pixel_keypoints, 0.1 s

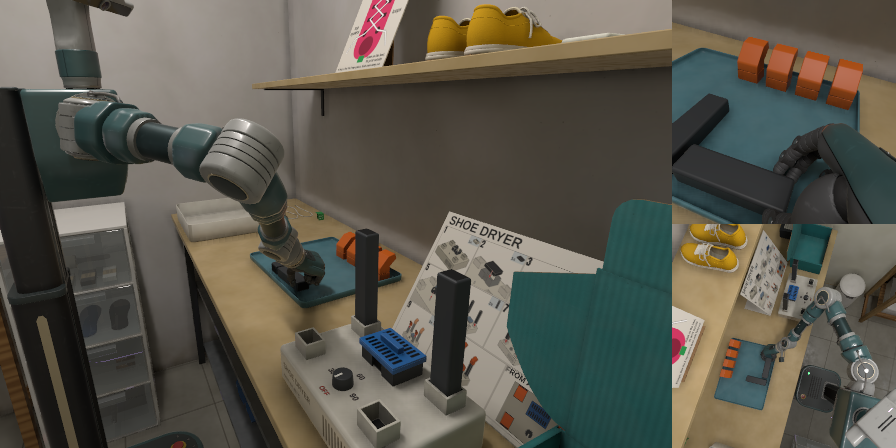R -92 150 1072, -25 72 65, 85 -17 50, 31, tips 15 24 124, 23 71 125, 5 71 125, -9 40 63, -21 39 57. Base. Camera 497, -1 -96 -30

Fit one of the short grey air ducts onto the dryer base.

R474522493458572497471567490t504537485i498479494m500481493r499500497l500501499 B500500500
